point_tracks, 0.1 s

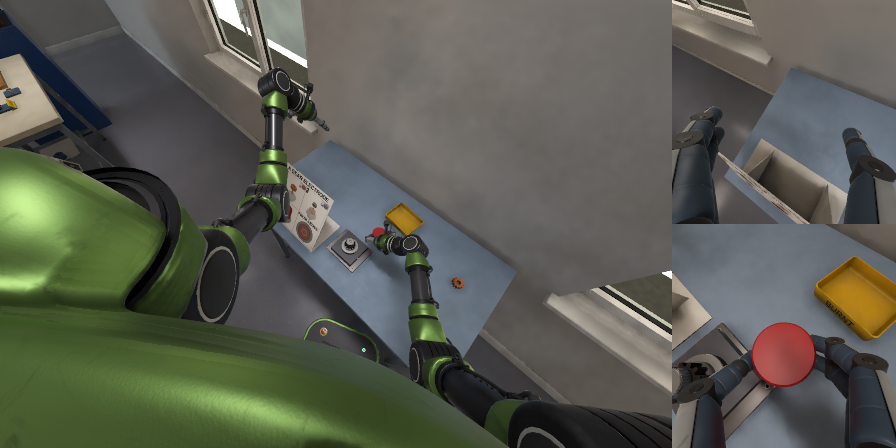R 185 51 974, -4 -16 99, 100 -7 3, 49, tips 0 -33 144, 12 32 146, -12 33 146. L -105 -401 870, 2 -14 99, 92 38 3, 126, tips 0 75 145, 12 -74 147, -12 -74 147. Camera 1829, 0 -48 -87
0: (384.8, 241.4, 0.855)
1: (369.8, 235.3, 0.973)
2: (385.6, 234.2, 0.975)
3: (0.000, -0.033, 0.144)
4: (0.012, 0.032, 0.146)
5: (-0.012, 0.033, 0.146)
10: (302.7, 108.3, 0.751)
11: (325.2, 127.1, 0.873)
12: (290.3, 112.0, 0.868)
13: (0.000, 0.075, 0.145)
14: (0.012, -0.074, 0.147)
15: (-0.012, -0.074, 0.147)

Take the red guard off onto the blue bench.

0: (389.8, 244.0, 0.897)
1: (377.6, 237.5, 1.016)
2: (389.6, 237.3, 1.015)
3: (0.000, 0.002, 0.130)
4: (0.012, 0.003, 0.137)
5: (-0.012, 0.003, 0.137)
10: (302.7, 108.3, 0.752)
11: (325.2, 127.2, 0.873)
12: (290.3, 112.1, 0.868)
